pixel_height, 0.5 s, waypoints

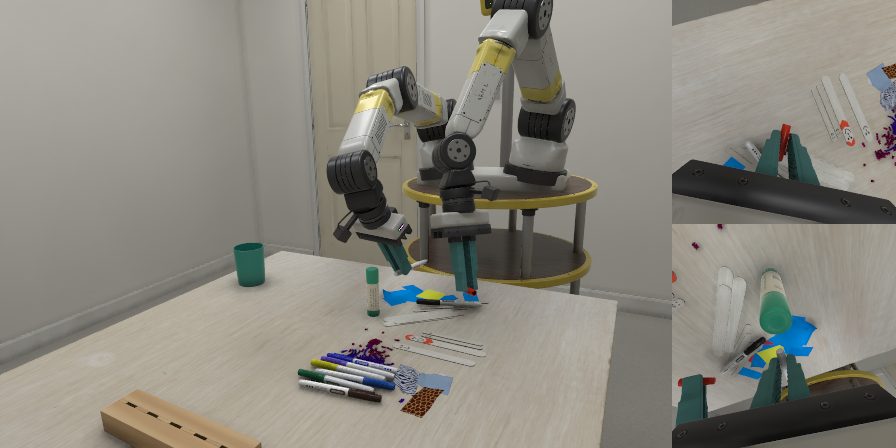R 125 340 970, 39 85 37, -69 0 72, 11. L 241 353 882, 4 96 -29, -92 -7 -38, 13. Camera 424, -1 24 97, 100 5 0

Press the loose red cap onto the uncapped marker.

R401266084500500500489 L455264078502565496487
